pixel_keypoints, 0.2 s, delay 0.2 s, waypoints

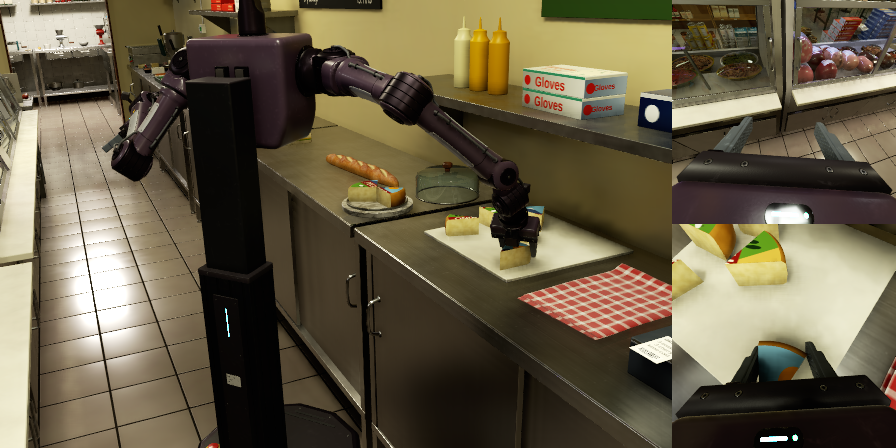R 466 66 1720, 30 60 74, 89 11 -45, 60. L -721 -254 2168, -79 59 15, -6 -33 94, 89. Base. Camera 688, -5 -94 -33

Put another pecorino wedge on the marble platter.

R676486497667526496695531498 L304346500 B500500500
